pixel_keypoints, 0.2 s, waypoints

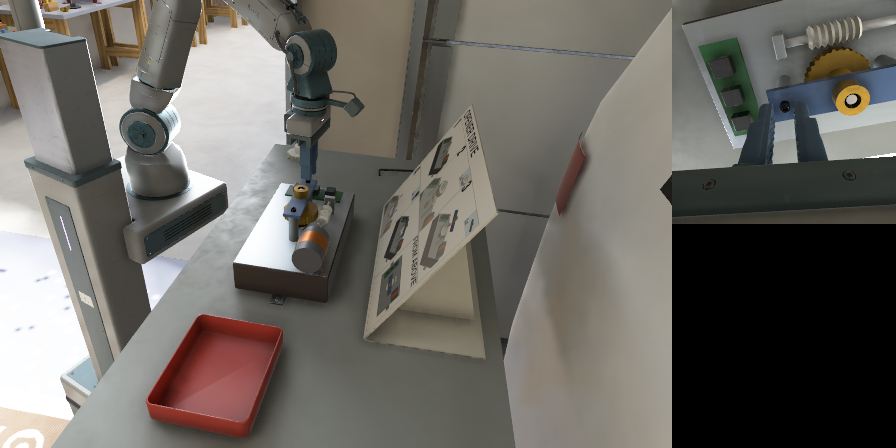R -54 -105 929, -5 83 55, -30 51 -80, 16. Base. Camera 573, 5 -83 -55

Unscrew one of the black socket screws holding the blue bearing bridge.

R473340506475421506469432506 B500500500
